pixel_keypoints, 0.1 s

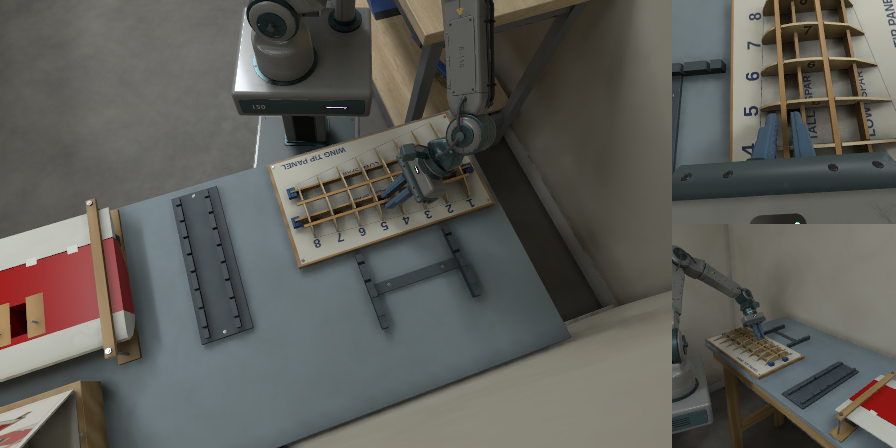R 115 -54 889, -56 48 67, -32 -88 36, 15. Base. Camera 853, -1 -37 -93

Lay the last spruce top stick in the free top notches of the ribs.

R593409489556469490550448490
